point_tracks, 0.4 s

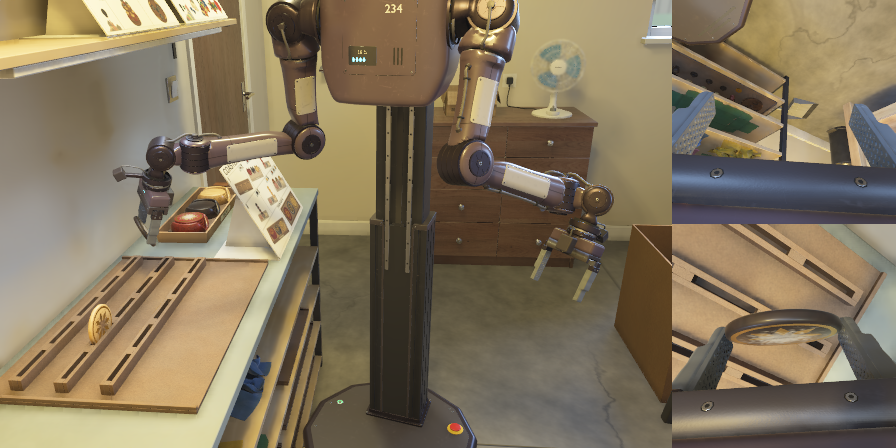R -472 12 1448, -31 85 42, -48 -52 71, 86. L 501 139 1317, -38 92 13, 49 31 -81, 110. Base. Camera 696, -2 -93 -37
0: (154.2, 185.6, 1.398)
1: (151.1, 239.5, 1.411)
2: (140.5, 217.0, 1.486)
10: (578.6, 236.0, 1.302)
11: (579.5, 296.2, 1.265)
12: (533.7, 273.3, 1.370)
base: (0.000, 0.000, 0.000)

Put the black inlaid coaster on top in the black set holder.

0: (164.2, 174.9, 1.488)
1: (170.9, 223.7, 1.520)
2: (153.2, 206.5, 1.575)
10: (578.7, 236.1, 1.302)
11: (579.5, 296.3, 1.264)
12: (533.7, 273.3, 1.370)
